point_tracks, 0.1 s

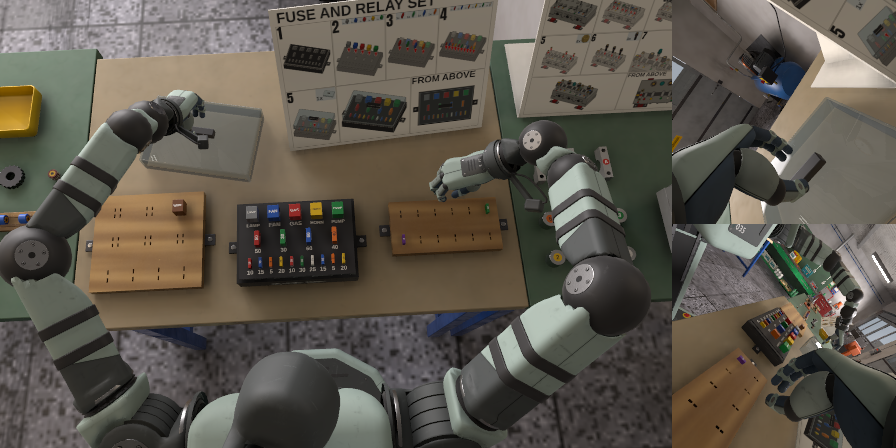R 207 -55 963, -8 31 95, -100 2 -9, 10, tips 12 28 104, 20 50 105, 6 51 105, -9 34 56. L -283 -202 1063, 1 31 95, -15 94 -30, 35, tips 13 -16 105, 20 -63 106, 5 -63 105, -8 -34 55. Base. Camera 1897, -1 -31 -95
0: (469.4, 165.9, 0.849)
1: (456.3, 192.9, 0.965)
2: (440.5, 193.2, 0.962)
3: (0.012, 0.028, 0.104)
4: (0.020, 0.050, 0.105)
5: (0.006, 0.051, 0.105)
6: (-0.009, 0.034, 0.056)
10: (176.8, 90.1, 0.949)
11: (191.3, 134.8, 1.055)
12: (197.7, 110.7, 1.071)
13: (0.013, -0.016, 0.105)
14: (0.020, -0.063, 0.106)
15: (0.005, -0.063, 0.105)
16: (-0.008, -0.034, 0.055)
base: (0.000, 0.000, 0.000)

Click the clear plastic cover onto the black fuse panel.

0: (469.4, 165.8, 0.850)
1: (456.4, 192.8, 0.965)
2: (440.3, 193.1, 0.962)
10: (176.7, 89.7, 0.950)
11: (191.2, 134.4, 1.056)
12: (197.5, 110.3, 1.072)
15: (0.005, -0.063, 0.106)
16: (-0.008, -0.034, 0.056)
